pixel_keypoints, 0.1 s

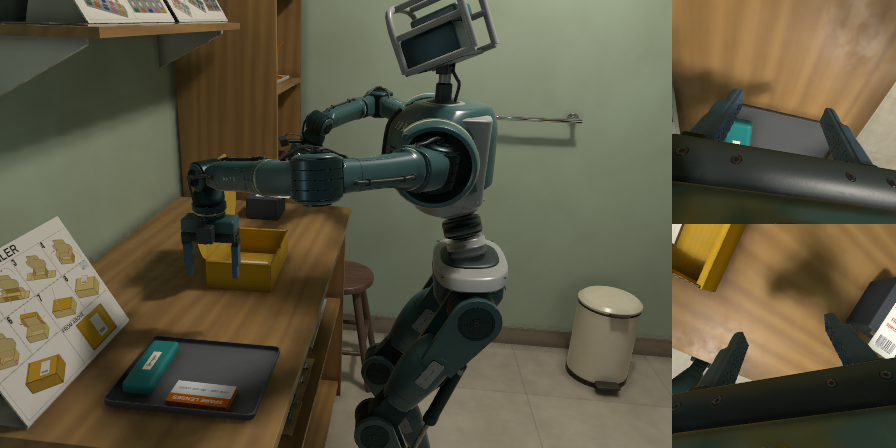R -126 -108 1721, -38 85 36, -57 -52 64, 86. L -261 98 1231, -2 94 34, 100 5 -8, 87. Base. Camera 649, 2 -94 -34

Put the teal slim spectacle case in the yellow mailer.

R471390500 L350503451380589452329584453 B500500500
